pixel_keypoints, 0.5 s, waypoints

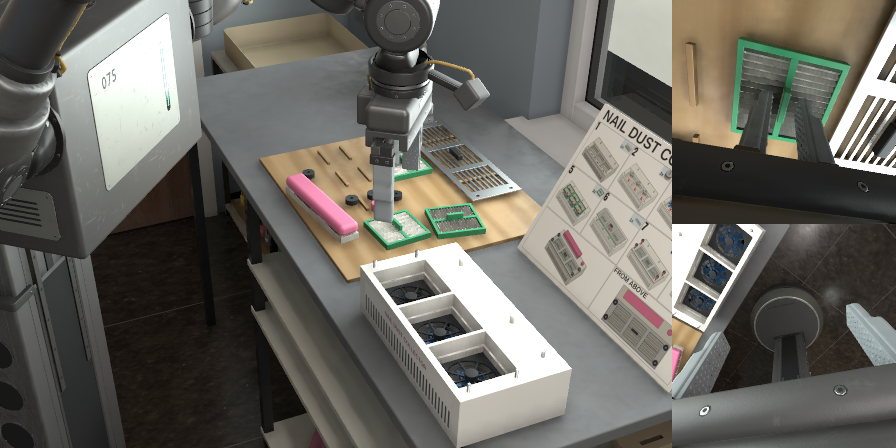R 71 -46 1091, 1 84 54, -31 52 -80, 110. L 138 -141 1972, 1 84 54, 92 -22 31, 22. Base. Camera 988, -1 -84 -54

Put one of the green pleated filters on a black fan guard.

R563296500 L567319500569396498561399502 B500500500
